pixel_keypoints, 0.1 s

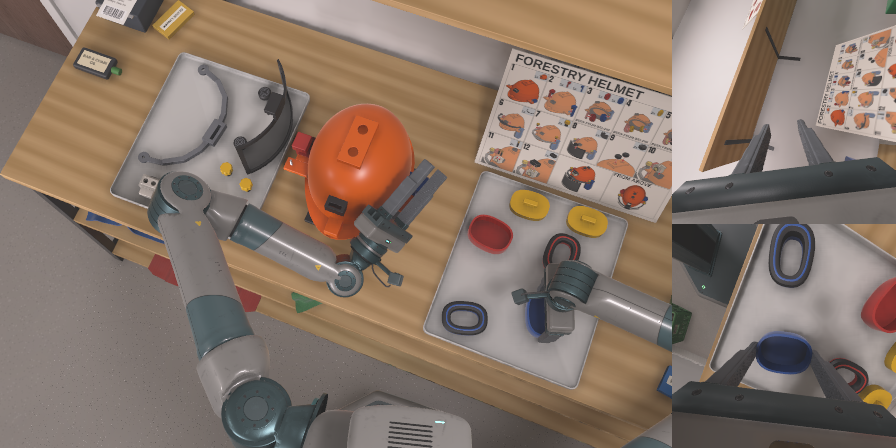R 437 189 1610, 6 32 95, 7 -95 31, 95. L 181 -96 1441, 64 -76 -15, 50 26 83, 50. Base. Camera 1657, -6 -32 -95

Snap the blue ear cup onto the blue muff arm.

R709594475704655475696578476 L563541530613486536603469535 B500500500
